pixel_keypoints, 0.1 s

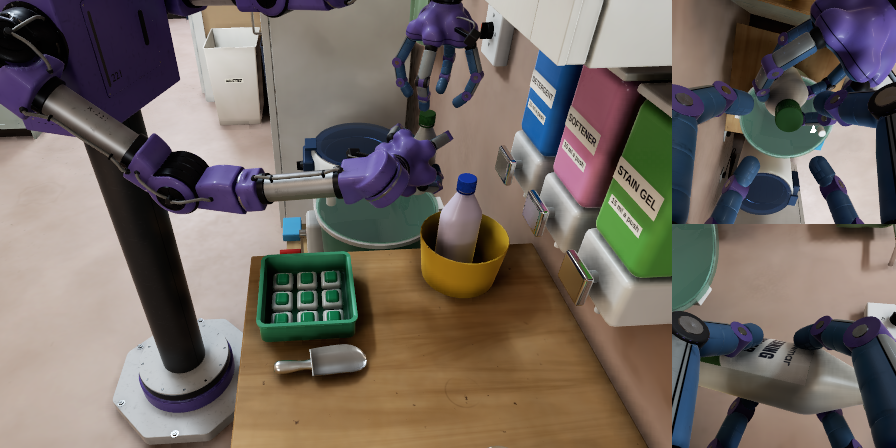R 194 -159 1125, 43 -29 85, 72 -46 -52, 65, tips 0 -40 177, 31 -5 176, -1 45 177, -43 3 177. L 200 -268 1035, -2 80 60, -47 52 -72, 83, tips 0 51 178, 51 -1 179, 0 -52 179, -52 0 179. Camera 1622, -1 -79 -62

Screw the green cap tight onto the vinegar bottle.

R559416490567413487593388492t498524488i477523486m517464480r533478482 L606213504591316499607290504t500500500i500500501m500500500r499501500
